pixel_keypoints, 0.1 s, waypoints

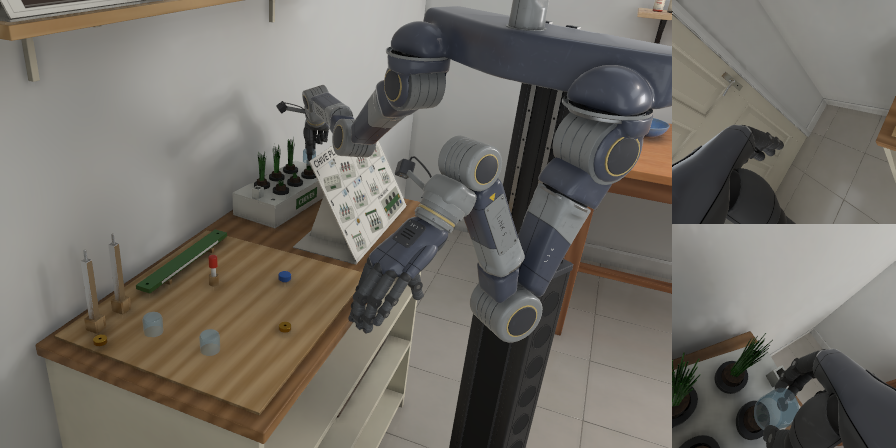R -82 -224 1965, -6 90 44, 0 -44 90, 36, tips 16 21 124, 24 72 125, 7 71 125, -10 41 58, -22 41 52. L 77 118 914, -5 89 45, 81 -23 54, 96, tips 15 12 123, 21 -106 124, 4 -106 125, -13 -107 122, -28 -104 102. Base. Camera 835, 5 -89 -45

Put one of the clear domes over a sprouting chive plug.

R475340500473398503474391497t500508499i500497499m500497499r500499500l501499501 L558512499 B500500500
